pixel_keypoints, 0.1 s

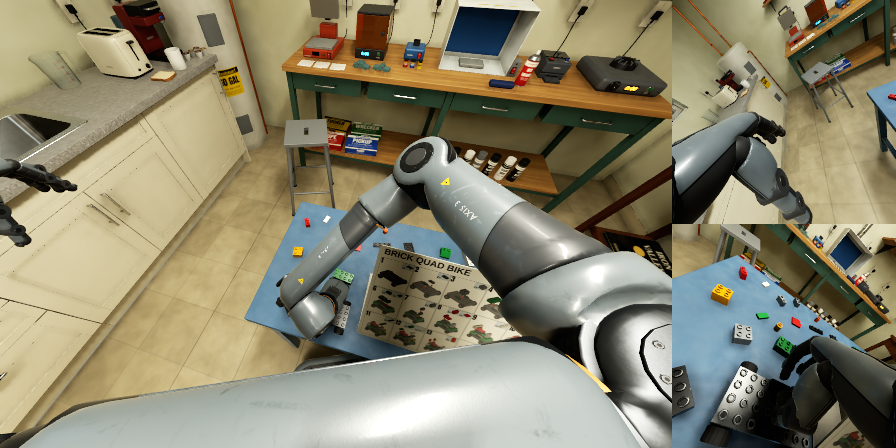R -15 230 667, -1 63 78, 47 -68 56, 8, tips 17 28 107, 25 60 109, 6 45 64, -14 42 57. L -516 -25 394, 0 57 82, 12 81 -57, 96, tips 17 13 122, 29 -106 123, 6 -107 125, -18 -107 121. Base. Head -7 55. Camera 720, 0 -58 -82

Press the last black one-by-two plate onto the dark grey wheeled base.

R493592483491625481496608489t500498500i501507500m500498507r500498506 L125393499
